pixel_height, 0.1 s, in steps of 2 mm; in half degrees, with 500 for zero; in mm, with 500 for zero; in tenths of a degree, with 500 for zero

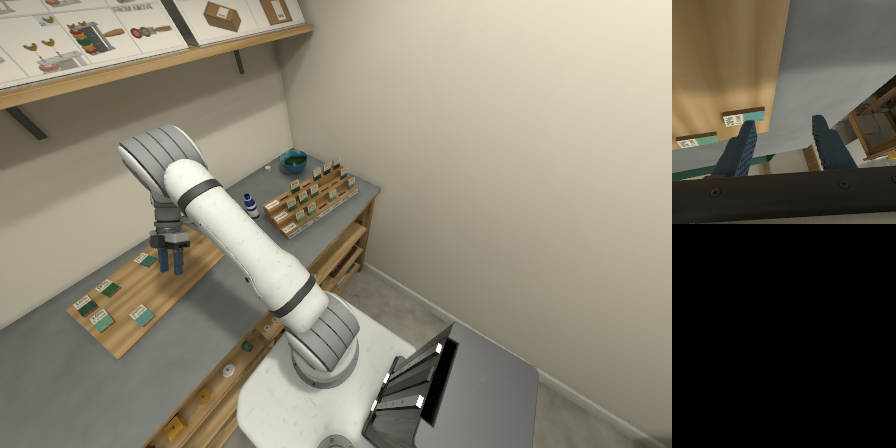R -514 627 344, -4 74 -68, 94 -20 -27, 52. Base. Camera 1574, 0 76 65, 100 0 0

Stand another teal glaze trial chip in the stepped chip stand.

R155280468516448517500 B500500500
